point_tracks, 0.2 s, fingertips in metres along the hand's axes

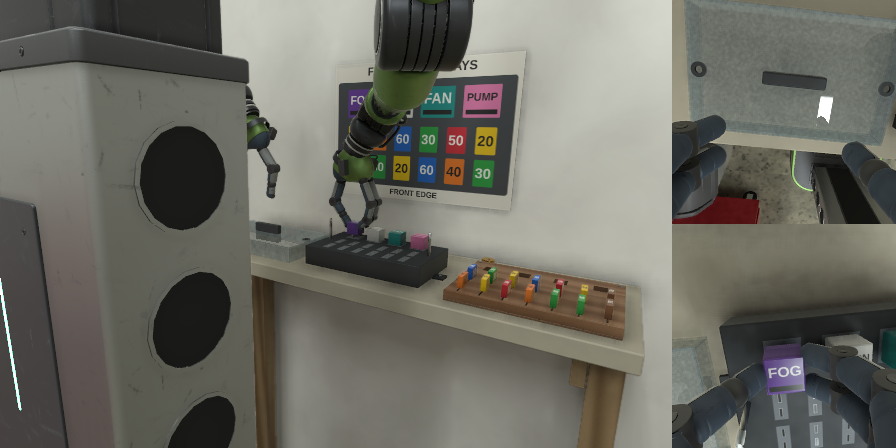R 41 -6 932, 5 98 20, 84 7 -54, 21, tips 0 -18 144, 12 19 146, -12 19 146. L -179 -77 948, 0 97 26, 84 14 -53, 80, tips 0 50 145, 12 -48 147, -12 -48 147. Base. Camera 1118, 1 -98 -22
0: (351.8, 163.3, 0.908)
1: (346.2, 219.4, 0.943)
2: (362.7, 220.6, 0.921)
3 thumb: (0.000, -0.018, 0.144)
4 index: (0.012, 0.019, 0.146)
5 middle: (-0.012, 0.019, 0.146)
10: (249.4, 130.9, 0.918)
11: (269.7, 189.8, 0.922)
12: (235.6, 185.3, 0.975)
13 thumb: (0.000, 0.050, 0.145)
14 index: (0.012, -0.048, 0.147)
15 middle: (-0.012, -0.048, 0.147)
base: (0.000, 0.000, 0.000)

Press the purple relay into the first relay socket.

0: (351.9, 166.5, 0.909)
1: (349.3, 222.6, 0.940)
2: (359.7, 223.4, 0.926)
3 thumb: (0.000, 0.007, 0.132)
4 index: (0.012, -0.005, 0.136)
5 middle: (-0.012, -0.005, 0.136)
10: (249.6, 131.0, 0.918)
11: (269.9, 189.9, 0.922)
12: (235.7, 185.4, 0.975)
13 thumb: (0.000, 0.049, 0.146)
